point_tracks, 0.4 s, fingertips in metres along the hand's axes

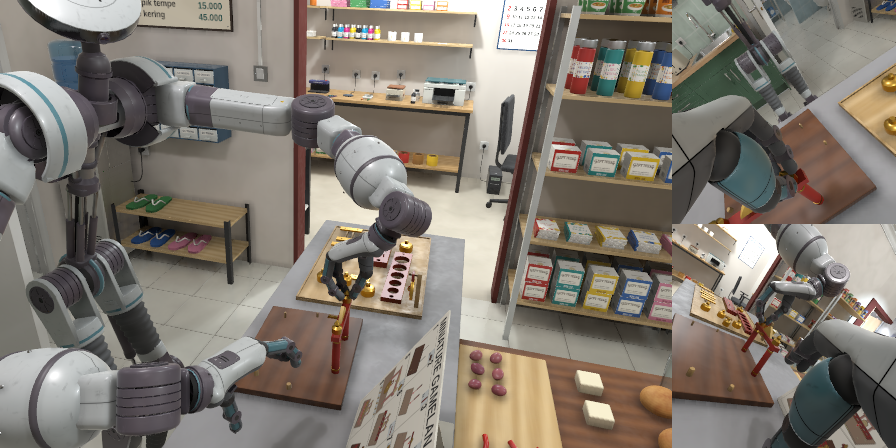R -131 292 866, 30 66 69, 60 -69 41, 119, tips 21 -14 152, 30 130 154, 6 130 154. L 28 157 1137, -4 91 41, 96 15 -24, 3, tips 23 -46 152, 33 -67 153, 9 -72 154. Base. Camera 1620, 4 -91 -41
0: (231.2, 355.7, 0.784)
1: (234.6, 421.6, 0.838)
2: (286.2, 356.4, 0.895)
3 thumb: (0.021, -0.014, 0.152)
4 index: (0.030, 0.130, 0.154)
5 middle: (0.006, 0.130, 0.154)
10: (349.6, 244.3, 1.087)
11: (351.8, 291.4, 1.134)
12: (342.1, 289.5, 1.140)
13 thumb: (0.023, -0.046, 0.152)
14 index: (0.033, -0.067, 0.153)
15 middle: (0.009, -0.072, 0.154)
base: (0.000, 0.000, 0.000)

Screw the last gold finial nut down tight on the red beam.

0: (231.4, 356.2, 0.783)
1: (234.8, 422.1, 0.838)
2: (286.5, 356.8, 0.894)
5 middle: (0.006, 0.130, 0.155)
10: (349.7, 243.6, 1.086)
11: (351.9, 290.6, 1.133)
12: (342.2, 288.7, 1.139)
13 thumb: (0.023, -0.045, 0.152)
14 index: (0.033, -0.068, 0.154)
15 middle: (0.009, -0.073, 0.154)
